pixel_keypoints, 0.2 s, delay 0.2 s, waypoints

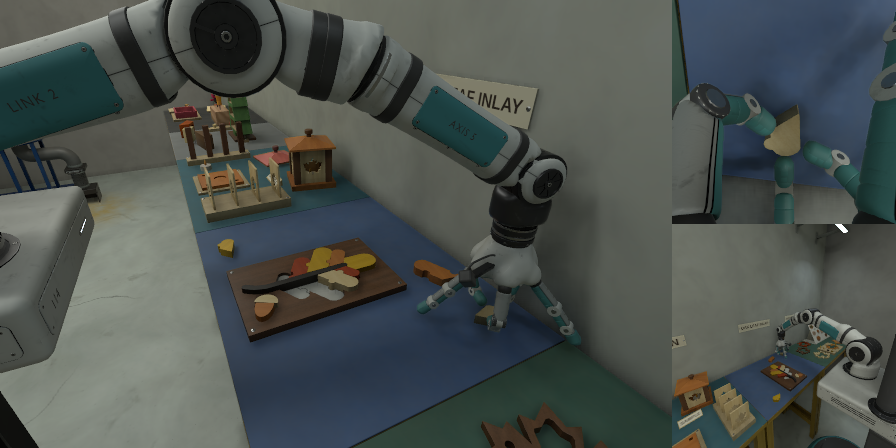R 262 152 606, 0 88 48, 31 -46 83, 34, tips 0 -25 133, 111 -36 131, 15 20 133, -15 20 133, -113 -37 129. Base. Camera 439, -1 -88 -48

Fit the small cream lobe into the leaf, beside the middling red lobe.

R667544501652642517652623486t500508500i501500499m496494500r504493500l500500500 B500501500
